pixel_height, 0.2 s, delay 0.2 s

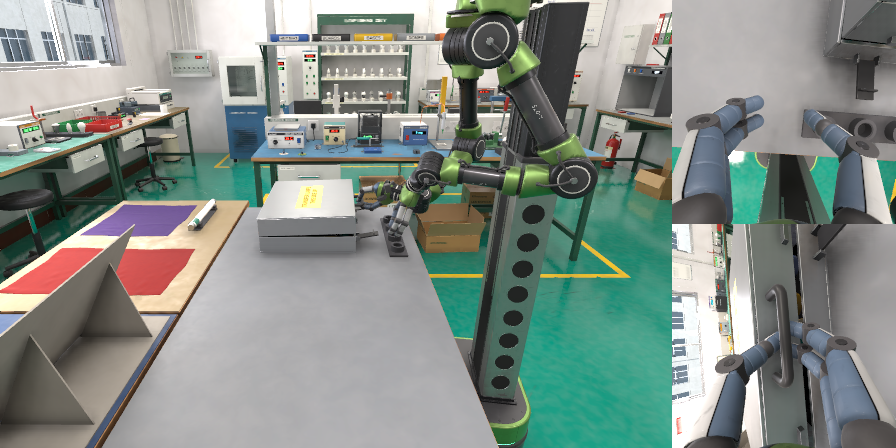R 91 516 1454, -73 47 49, 53 85 -1, 0, tips 0 -6 145, 12 10 147, -12 3 144. L 178 501 1169, -37 93 0, 1 0 100, 44, tips 0 31 146, 12 -30 147, -12 -30 147. Base. Camera 634, 0 39 92, 100 1 0

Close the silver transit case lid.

R361204105501501500500t500508496i500492496m500497499 L393226133500500500499t500499500i500500500m500501500 B500500500
